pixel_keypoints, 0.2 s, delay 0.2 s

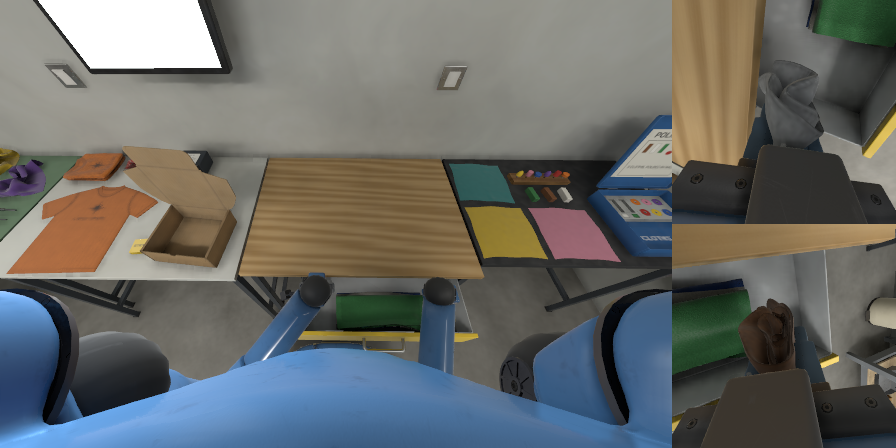R 354 251 759, 41 35 85, 91 -23 -34, 23. L -64 220 767, -6 25 97, -1 97 -25, 22. Base. Head 0 56. Camera 1601, 0 -56 -83

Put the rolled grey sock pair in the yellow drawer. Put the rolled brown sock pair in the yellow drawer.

R595609578592617560601615566 L482604584481608573482594570
